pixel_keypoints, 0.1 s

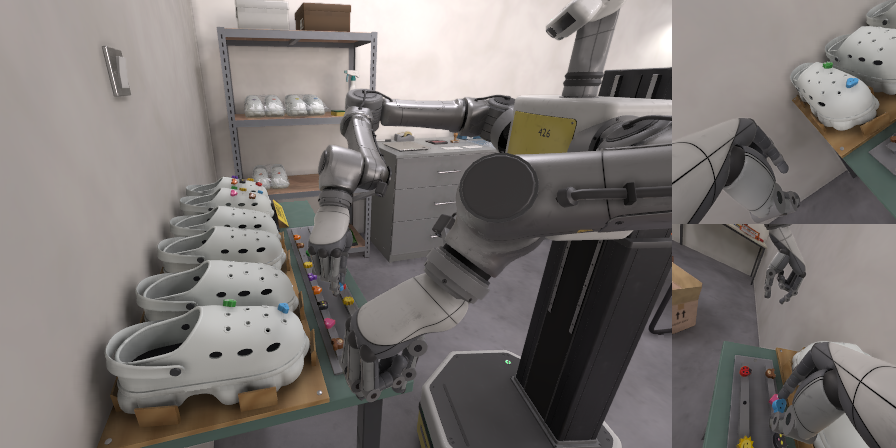R 4 116 642, 7 93 36, -30 36 -88, 9, tips 15 32 135, 16 67 136, 7 48 69, -11 46 61. L 51 186 387, -1 92 38, 97 -9 24, 15, tips 15 -29 135, 17 -72 135, 7 -47 81, -11 -44 71. Camera 430, -1 -92 -39

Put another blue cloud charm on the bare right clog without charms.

R494497511501578502496586517t501510497i501490497m500500500r500500500 L550607501559732502527743499t500500500i500500500m500500500r500500500
